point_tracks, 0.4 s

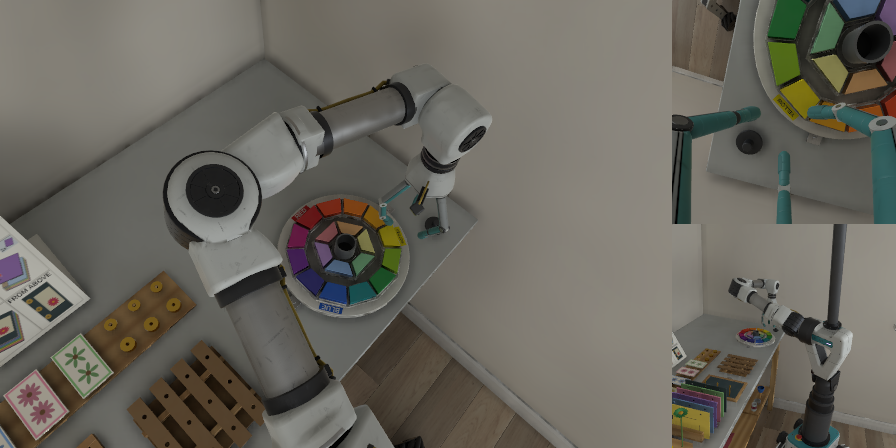R 148 -8 861, -8 47 88, -58 -74 34, 62, tips 0 -37 199, 33 19 199, -33 19 199. Base. Camera 818, 7 -46 -88
0: (423.6, 186.9, 0.755)
1: (421.4, 234.4, 0.847)
2: (395.3, 204.6, 0.875)
3: (0.000, -0.037, 0.199)
4: (0.033, 0.019, 0.199)
5: (-0.033, 0.019, 0.199)
base: (0.000, 0.000, 0.000)

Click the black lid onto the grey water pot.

0: (455.4, 183.6, 0.789)
1: (450.1, 229.3, 0.880)
2: (424.2, 200.8, 0.908)
5: (-0.033, 0.019, 0.200)
